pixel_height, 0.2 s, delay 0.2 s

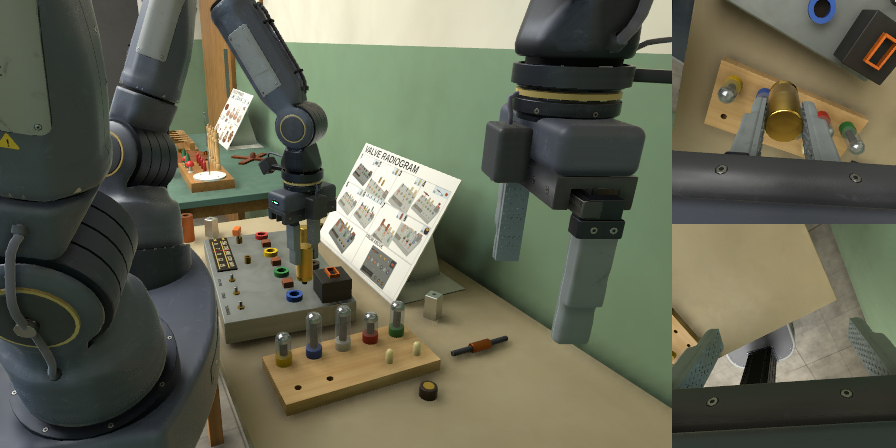R 147 165 324, 0 100 1, 1 1 -100, 110. L -53 352 782, 0 100 0, 73 0 68, 29. Base. Camera 538, 0 35 94, 100 -1 0

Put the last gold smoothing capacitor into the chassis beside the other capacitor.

R533277374500500500500 L308231184500412500494 B500500500
